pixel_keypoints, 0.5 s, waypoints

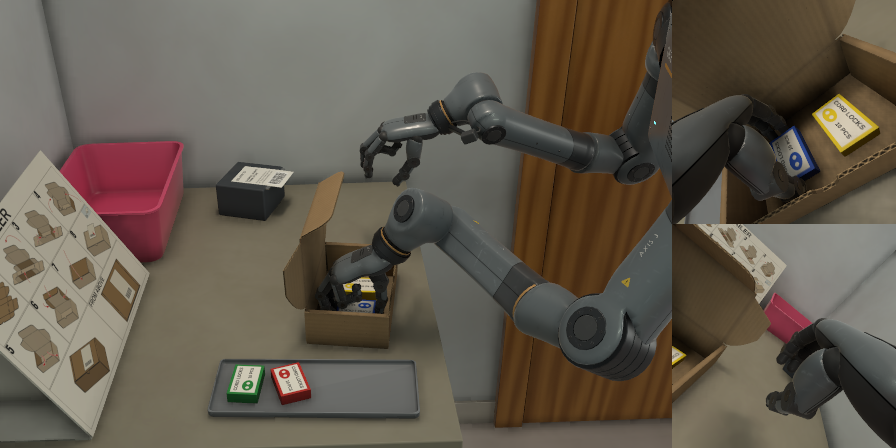R 90 -95 1434, -32 80 50, -94 -31 -11, 39, tips 16 19 124, 26 75 125, 6 74 125, -13 40 66. L 33 141 1296, 3 86 50, 99 4 -12, 61, tips 17 -7 124, 27 -84 125, 6 -84 125, -13 -42 57. Base. Camera 1577, -3 -87 -50

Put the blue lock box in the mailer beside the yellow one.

R570340500562431500531415500t500500500i500500500m500500500r500500499 L517537502545628502493623503t500506500i501494500m500494500r500500501 B500500500
